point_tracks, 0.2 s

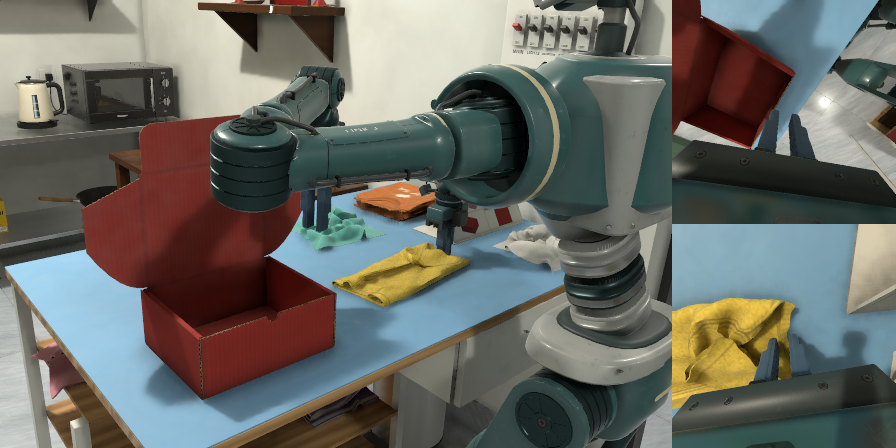R 261 66 1501, -4 94 33, 68 -22 70, 15. L -33 -4 982, -4 94 34, 83 22 -51, 16. Base. Camera 570, 3 -94 -33
0: (447.7, 203.0, 1.461)
1: (438.6, 252.0, 1.489)
2: (446.8, 248.4, 1.513)
10: (316.5, 145.7, 0.941)
11: (323.6, 222.6, 0.972)
12: (305.2, 217.8, 0.991)
base: (0.000, 0.000, 0.000)

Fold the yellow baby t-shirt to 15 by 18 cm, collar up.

0: (446.7, 204.3, 1.458)
1: (439.6, 252.6, 1.491)
2: (444.3, 250.5, 1.505)
10: (316.5, 145.5, 0.942)
11: (323.6, 222.5, 0.973)
12: (305.2, 217.6, 0.991)
